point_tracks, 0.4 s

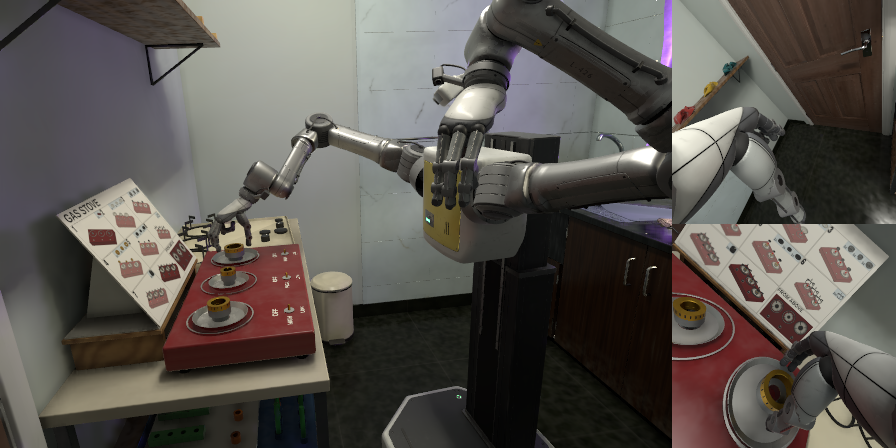R -319 64 1281, 4 96 29, -95 12 -28, 75, tips 11 5 134, 26 96 136, 7 95 136, -11 44 67. L 176 -52 600, 4 96 29, 53 -26 81, 104, tips 9 10 133, 25 -112 135, 6 -113 135, -11 -113 131. Base. Camera 535, -4 -96 -28
0: (227.8, 206.1, 1.247)
1: (247.7, 241.4, 1.295)
2: (216.6, 245.6, 1.268)
3: (0.011, 0.005, 0.134)
4: (0.026, 0.096, 0.136)
5: (0.007, 0.095, 0.136)
6: (-0.011, 0.044, 0.067)
10: (460.0, 101.2, 0.566)
11: (467.6, 179.7, 0.650)
12: (442.4, 196.1, 0.550)
13: (0.009, 0.010, 0.133)
14: (0.025, -0.112, 0.135)
15: (0.006, -0.113, 0.135)
16: (-0.011, -0.113, 0.131)
base: (0.000, 0.000, 0.000)

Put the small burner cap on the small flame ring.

0: (228.9, 196.7, 1.257)
1: (245.4, 232.5, 1.302)
2: (221.1, 235.7, 1.281)
3: (0.013, 0.015, 0.134)
4: (0.026, 0.084, 0.136)
5: (0.007, 0.082, 0.136)
6: (-0.011, 0.044, 0.071)
10: (460.0, 101.3, 0.565)
11: (467.7, 179.7, 0.650)
12: (442.4, 196.2, 0.550)
